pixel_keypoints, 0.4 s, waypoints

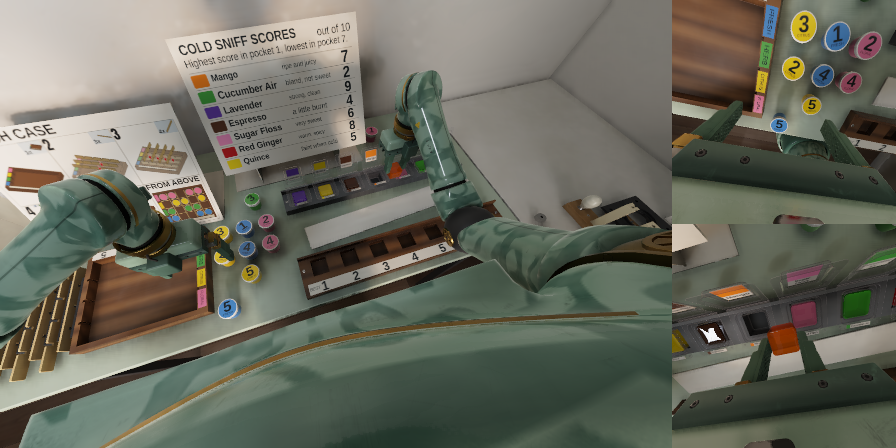R 168 -165 639, 0 47 88, 95 -29 15, 37. L -274 78 446, 0 46 89, 95 -27 14, 110. Base. Camera 573, 0 -46 -89

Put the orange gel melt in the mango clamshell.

R550359500535414501550409499 L319521499 B500500500
